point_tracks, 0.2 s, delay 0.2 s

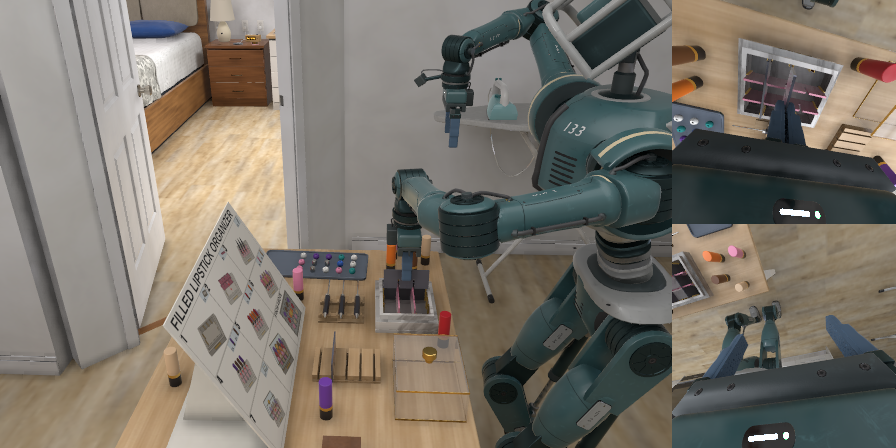R 289 -223 1416, 1 90 44, 9 -44 89, 110. L 153 107 1220, 2 90 44, -6 44 -89, 2. Base. Camera 736, -1 -90 -44
0: (454.0, 86.1, 1.363)
1: (452.4, 142.2, 1.358)
2: (447.9, 126.5, 1.474)
10: (407.8, 222.9, 1.166)
11: (405.8, 275.2, 1.210)
12: (405.3, 270.0, 1.229)
base: (0.000, 0.000, 0.000)

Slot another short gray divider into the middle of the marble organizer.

10: (407.0, 224.2, 1.166)
11: (405.4, 276.3, 1.211)
12: (404.9, 271.5, 1.228)
